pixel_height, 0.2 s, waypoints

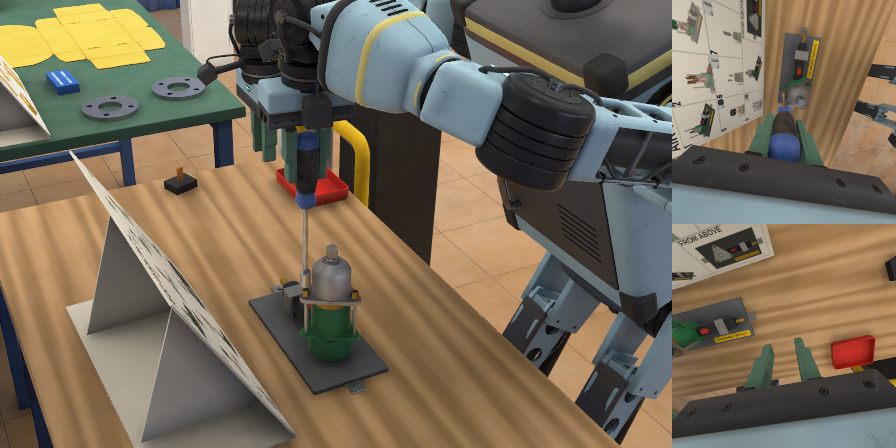R -102 638 1292, 0 100 0, -44 0 90, 30. L -29 534 1023, -2 100 1, 93 1 36, 29. Base. Camera 849, 1 51 86, 100 -2 0

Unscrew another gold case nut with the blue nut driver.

R263147211 L306169315500559500471
